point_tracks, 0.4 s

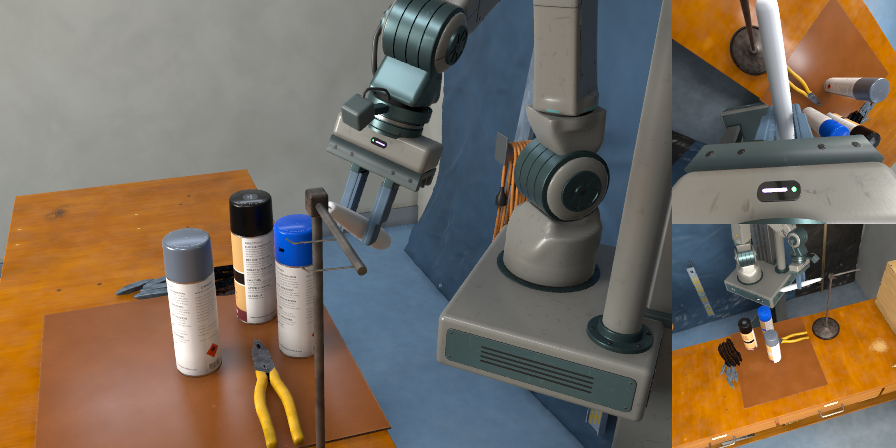R 25 4 833, -29 88 38, -84 -42 34, 23. Camera 1575, 0 -89 -45
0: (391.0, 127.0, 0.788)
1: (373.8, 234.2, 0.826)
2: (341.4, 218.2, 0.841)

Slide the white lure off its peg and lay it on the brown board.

0: (283.6, 127.1, 0.783)
1: (281.6, 227.3, 0.841)
2: (250.9, 217.2, 0.846)
